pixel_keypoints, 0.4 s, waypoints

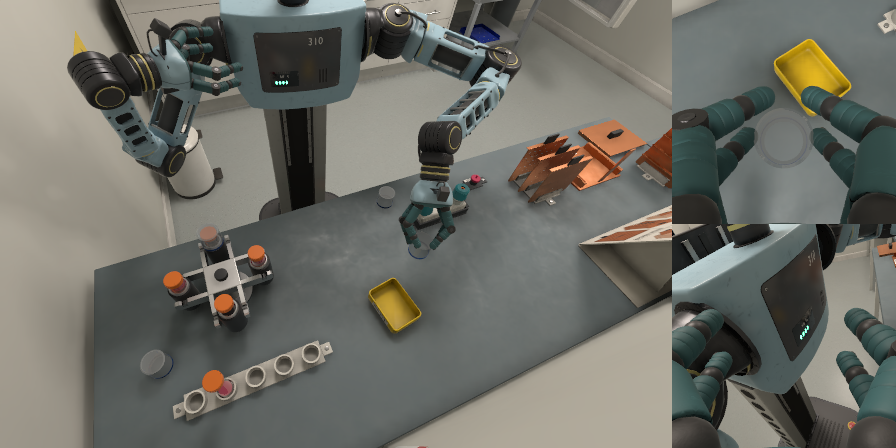R -233 -336 648, 71 -46 53, 61 78 -15, 85, tips 19 -51 131, 19 51 131, -19 51 131, -19 -51 131. L 194 39 702, -9 98 19, -100 -9 2, 17, tips 19 19 129, 19 -14 128, -19 -29 131, -19 29 131. Base. Camera 1541, 4 -57 -82

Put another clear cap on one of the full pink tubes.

R325268500371226499398277501t500500500i500500499m500500499r500500499 L527434434507517440522522436t500500500i500501499m500516497r500484497 B500500500
